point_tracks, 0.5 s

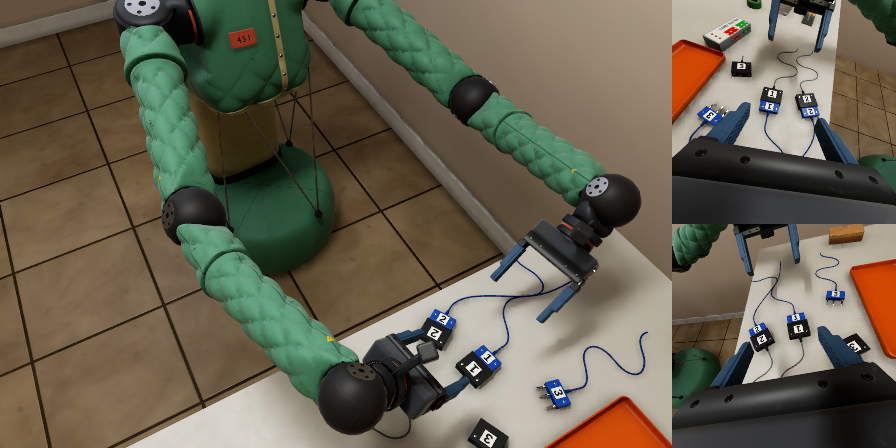R 158 211 851, 66 -5 75, 60 63 -49, 90. L 308 119 918, -64 75 16, -60 -62 50, 90. Camera 915, -1 -62 -79
0: (391.8, 378.7, 0.761)
1: (412.8, 332.9, 0.878)
2: (462.3, 386.0, 0.824)
10: (570.3, 240.6, 0.898)
11: (494.7, 271.9, 0.945)
12: (545.2, 317.1, 0.891)

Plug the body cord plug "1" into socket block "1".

done
